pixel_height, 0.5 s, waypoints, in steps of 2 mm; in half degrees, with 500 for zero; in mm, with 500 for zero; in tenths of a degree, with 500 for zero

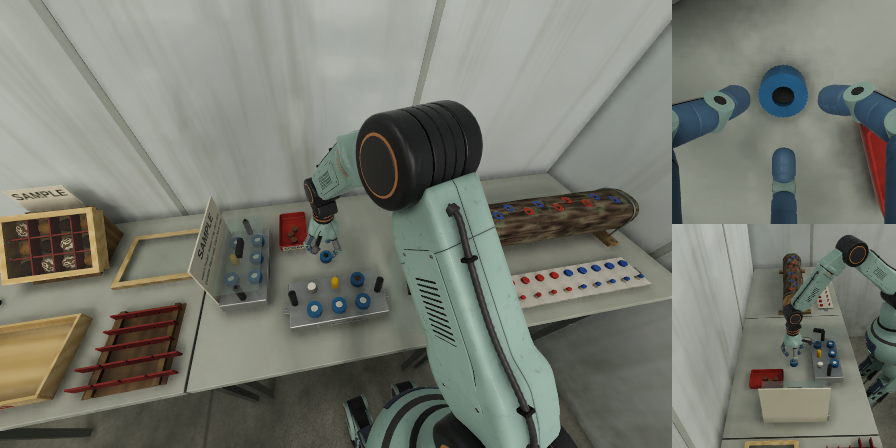R -35 637 449, 0 100 -1, -74 0 68, 51, tips 0 -34 146, 29 17 146, -29 17 146. Base. Camera 1519, 0 75 66, 100 0 0

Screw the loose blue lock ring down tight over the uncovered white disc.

R325254421500500500497t500501501i499499501m501500501 B500500500
